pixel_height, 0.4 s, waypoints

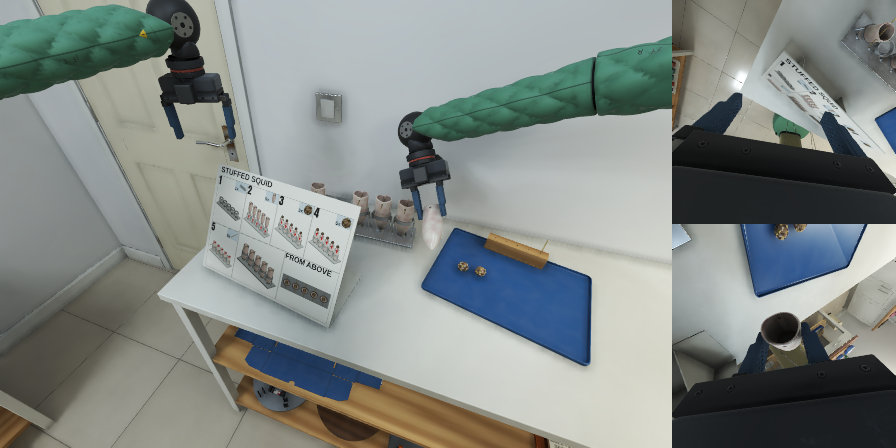R 238 443 583, 19 77 -61, 84 -45 -30, 44. L -298 266 654, 0 100 0, 100 0 0, 110. Base. Camera 641, 0 63 77, 100 0 0

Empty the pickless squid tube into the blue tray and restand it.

R411193227536492499490 L205132374
